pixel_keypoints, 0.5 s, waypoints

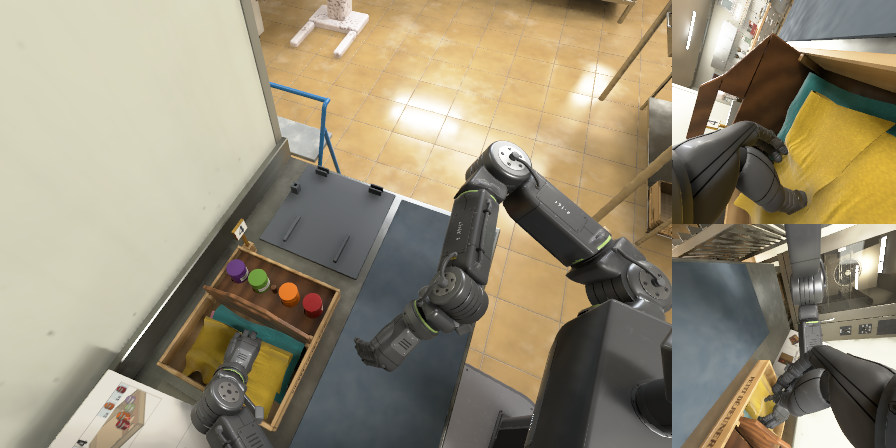R 62 229 638, -50 22 83, -47 74 -48, 0, tips 12 37 103, 18 44 105, 3 41 105, -10 42 103, -23 43 92. L -205 303 801, -27 36 89, -37 82 -44, 47, tips 13 -8 105, 18 -69 105, 3 -66 106, -11 -67 102, -23 -69 92. Base. Camera 857, -3 -52 -85

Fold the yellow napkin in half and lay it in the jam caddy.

R576692500535674502529693498t500502500i500498499m500499499r500500500l500500500 L414689506410700517414686492t506445476i499536489m501521495r500513500l500513500 B500500500
